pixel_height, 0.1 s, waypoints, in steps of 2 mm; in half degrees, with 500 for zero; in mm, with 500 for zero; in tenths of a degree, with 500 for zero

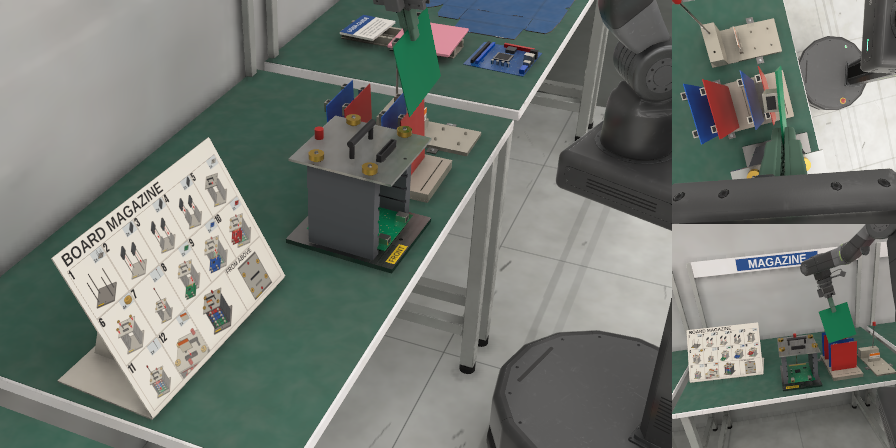R 148 740 1784, 23 96 17, 83 -11 -55, 1. Base. Camera 1906, 0 55 83, 100 0 0

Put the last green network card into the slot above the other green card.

R447069563535511490499 B500500500
